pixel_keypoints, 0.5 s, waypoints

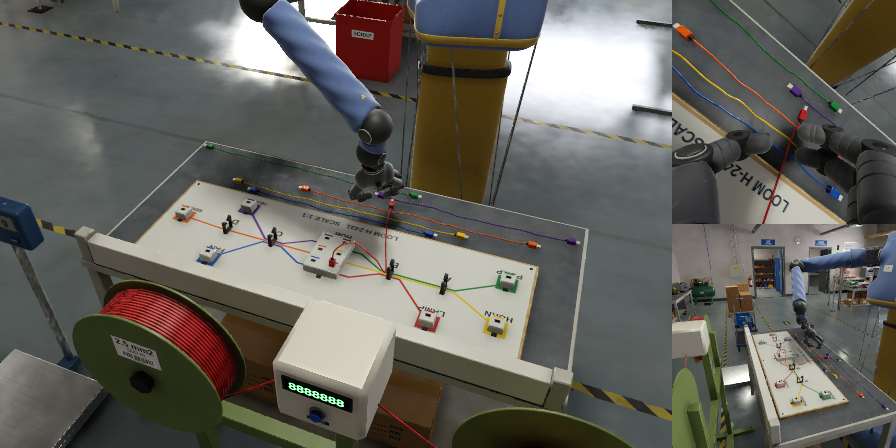R 123 -90 1785, 12 37 92, 95 -30 -1, 27, tips 0 -26 158, 15 24 160, -15 24 160. Base. Camera 1184, 0 -76 -64

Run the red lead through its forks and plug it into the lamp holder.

R553441546545462547562458545t500500500i500500500m500500500 B500500500
